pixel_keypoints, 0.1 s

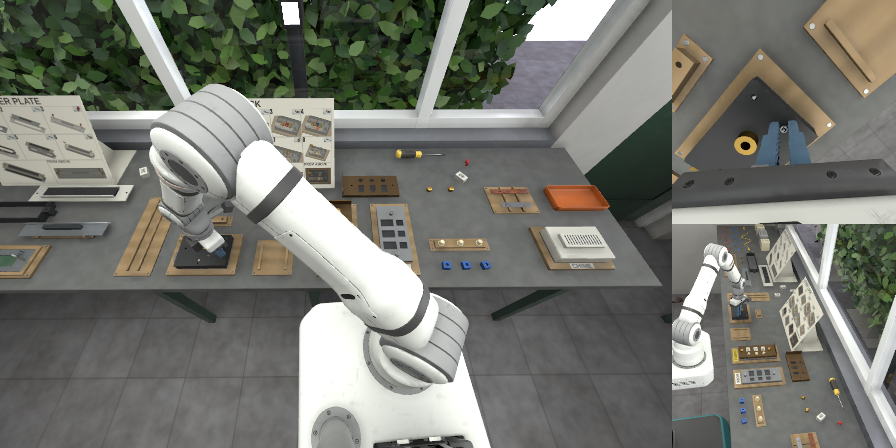R -349 82 772, -1 54 84, 76 55 -35, 10. Base. Camera 742, 0 -54 -84

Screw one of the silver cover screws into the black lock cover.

R366508501383535500384544500 B500500500
